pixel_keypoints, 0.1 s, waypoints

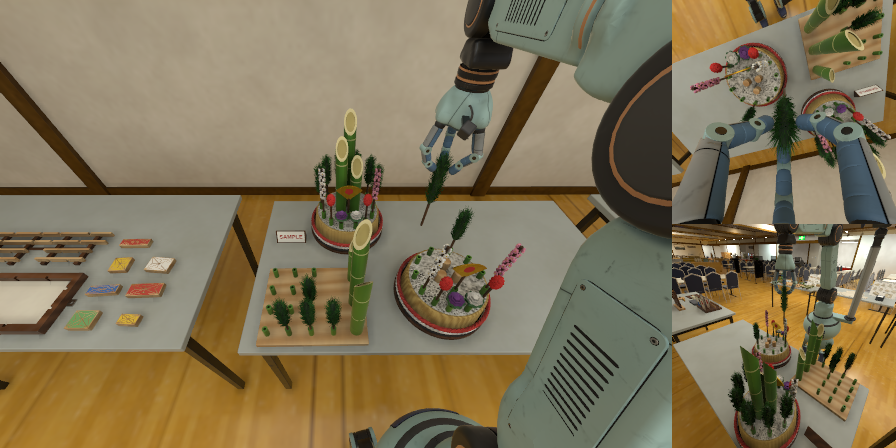R 225 -126 527, 0 68 73, -68 -54 50, 31, tips 0 -22 146, 21 12 146, -21 12 146. Base. Camera 817, 0 -68 -73

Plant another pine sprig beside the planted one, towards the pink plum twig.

R673335554653422553637411537t500511496i487494494m517491492 B500500500
